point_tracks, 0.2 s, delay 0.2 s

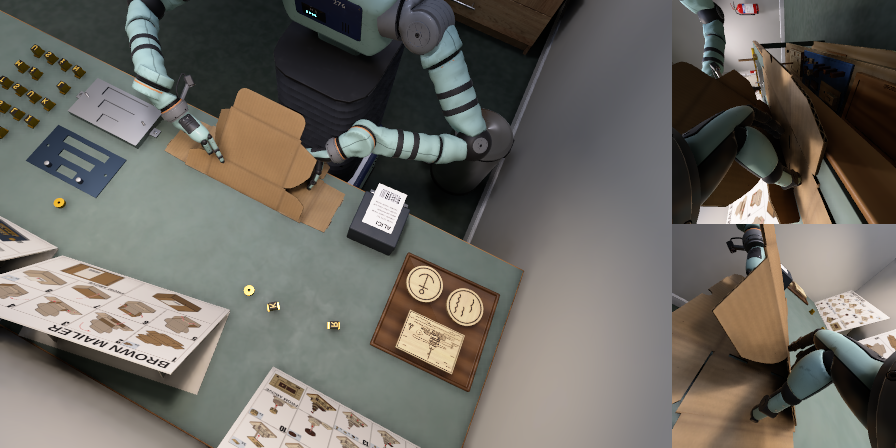R -325 -196 1096, 9 40 91, 68 64 -35, 62, tips 13 -10 103, 12 92 103, 5 36 63. L -96 -118 1120, -44 81 38, 88 48 0, 57, tips 3 -6 104, 12 -76 104, 3 -76 105. Base. Camera 1022, 8 -35 -93
0: (190.5, 118.3, 0.986)
1: (200.1, 138.3, 1.110)
2: (218.4, 156.6, 1.081)
3: (0.013, -0.010, 0.103)
4: (0.012, 0.092, 0.103)
5: (0.005, 0.036, 0.063)
10: (318.0, 138.0, 1.075)
11: (311.3, 185.3, 1.120)
12: (285.7, 171.3, 1.120)
13: (0.003, -0.006, 0.104)
14: (0.012, -0.076, 0.104)
15: (0.003, -0.076, 0.105)
base: (0.000, 0.000, 0.000)

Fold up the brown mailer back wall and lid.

0: (191.7, 120.7, 0.994)
1: (201.5, 140.2, 1.117)
2: (218.9, 157.7, 1.091)
3: (0.014, -0.010, 0.104)
4: (0.013, 0.085, 0.106)
5: (0.005, 0.036, 0.062)
10: (316.5, 141.8, 1.082)
11: (311.4, 188.8, 1.130)
12: (284.9, 174.8, 1.130)
13: (0.013, -0.003, 0.105)
14: (0.018, -0.076, 0.105)
15: (0.003, -0.075, 0.105)
